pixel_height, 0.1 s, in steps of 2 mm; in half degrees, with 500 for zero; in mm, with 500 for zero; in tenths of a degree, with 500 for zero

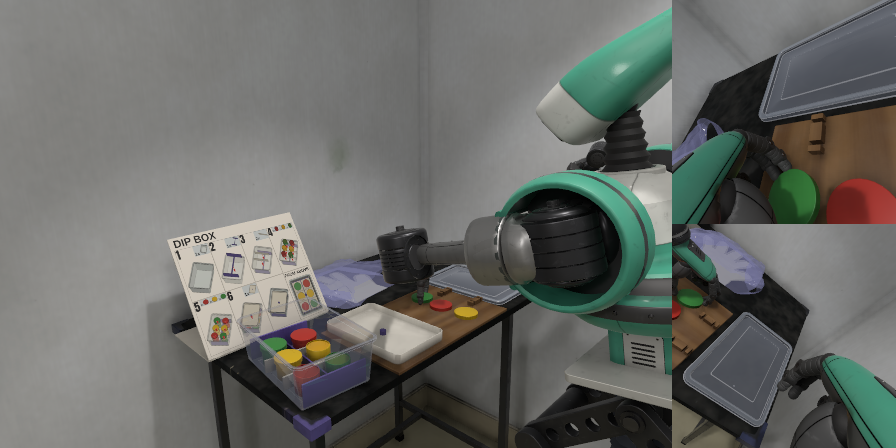R 560 343 1238, 0 100 1, -66 -1 75, 66, tips 15 6 125, 24 88 126, 6 87 126, -10 40 66, -22 39 60. L 215 530 1247, 0 100 1, -26 1 -97, 55, tips 15 -10 124, 23 -80 125, 6 -79 125, -10 -40 63, -21 -39 57. Base. Camera 1341, -1 24 97, 100 5 0

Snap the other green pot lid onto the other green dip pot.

R548224499500500500501t500500500i500500500m500500500l500500500 L421290411500500500485t501487499i500506500m500506499r500500497l501499498 B500500500
